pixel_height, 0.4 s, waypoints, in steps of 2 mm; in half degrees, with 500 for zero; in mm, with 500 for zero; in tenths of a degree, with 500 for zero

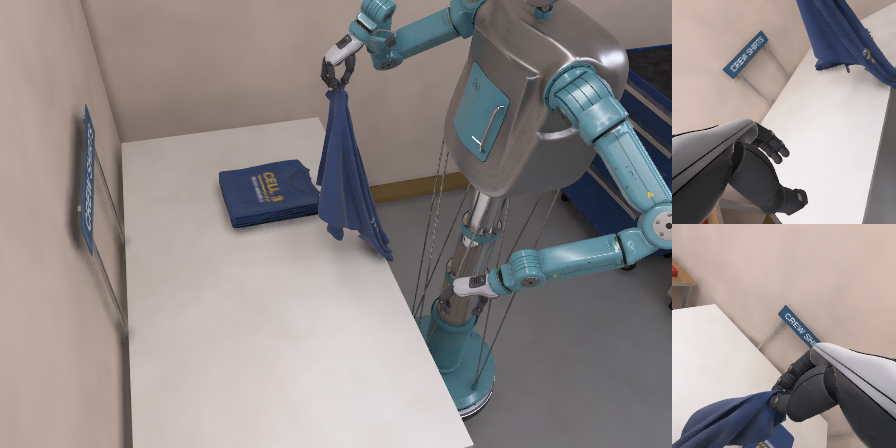R 35 778 1321, 0 100 0, -93 0 -36, 0, tips 15 38 124, 21 53 126, 3 52 124. L 353 1106 848, -1 100 0, 98 1 -21, 50, tips 15 -14 124, 21 -79 125, 4 -79 125. Base. Camera 2258, 3 70 72, 100 -4 0

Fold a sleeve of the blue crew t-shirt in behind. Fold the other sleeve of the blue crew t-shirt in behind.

R333078759499494500500t504530486i498479490m501493496 L456310574502509502500t500500500i500500500m500500500
